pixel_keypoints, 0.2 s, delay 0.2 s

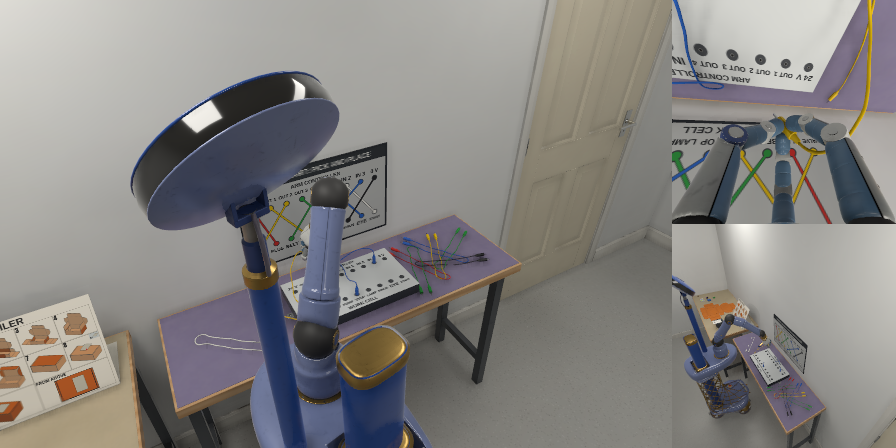R -103 107 1555, -27 63 73, -96 -10 -27, 7, tips 0 -9 145, 12 4 146, -12 5 145. Base. Camera 1157, -6 -82 -57

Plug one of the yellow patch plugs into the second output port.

R497532530483561519479558521t500501500i492499496m509498496
